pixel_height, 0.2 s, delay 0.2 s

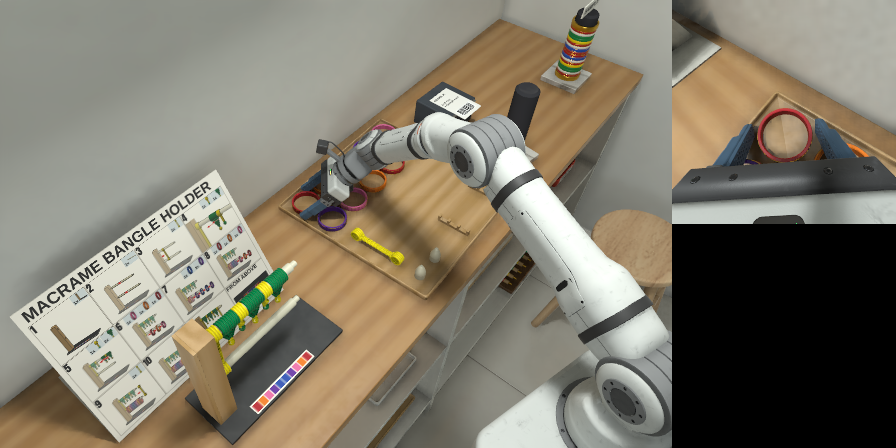R -72 993 925, -71 71 -1, -1 1 100, 79. Base. Camera 1015, 0 76 65, 100 0 0

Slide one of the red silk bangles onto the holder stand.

R305200022500500500461 B500500500
